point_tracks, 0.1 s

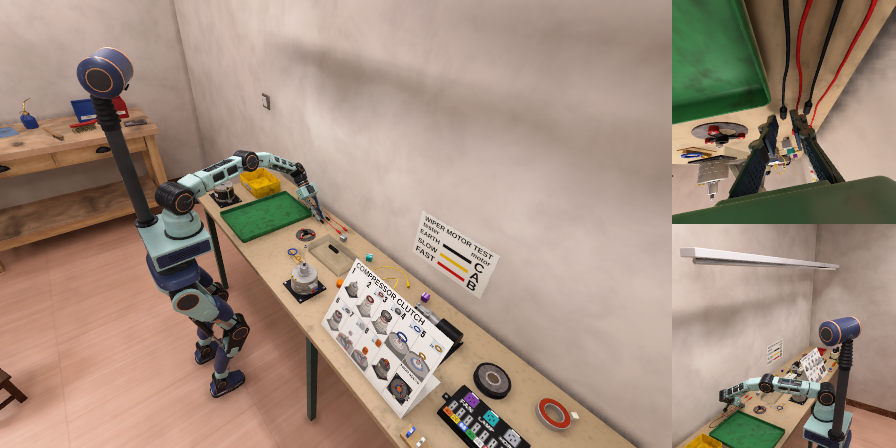R -90 -43 1765, 45 89 3, 71 -38 59, 24. Base. Camera 1048, 5 -80 -59
0: (308.6, 195.5, 1.761)
1: (315.6, 216.6, 1.752)
2: (321.5, 213.7, 1.778)
base: (0.000, 0.000, 0.000)

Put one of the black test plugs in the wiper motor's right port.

0: (308.9, 197.4, 1.767)
1: (315.9, 218.4, 1.758)
2: (321.8, 215.4, 1.783)
